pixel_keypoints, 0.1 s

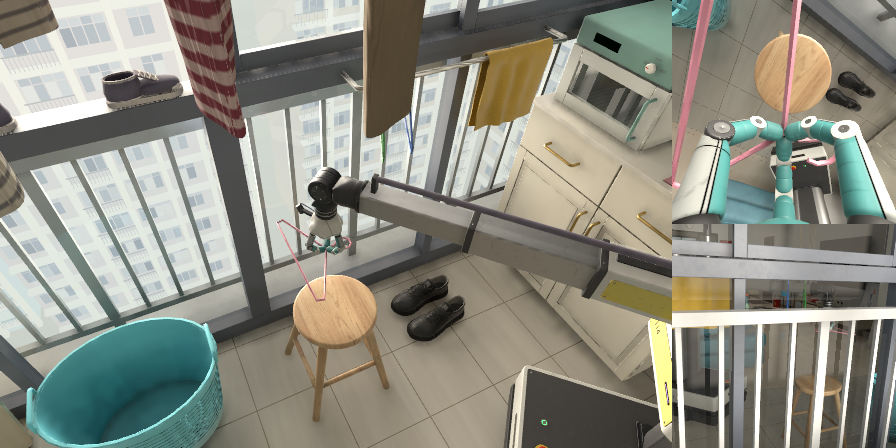R -27 75 1312, 0 70 72, 91 -30 29, 3, tips 0 -10 132, 8 5 132, -8 5 132. Camera 1768, 0 -70 -72

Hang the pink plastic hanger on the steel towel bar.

R505498493502544493506541491t500508494i491491491m511493491
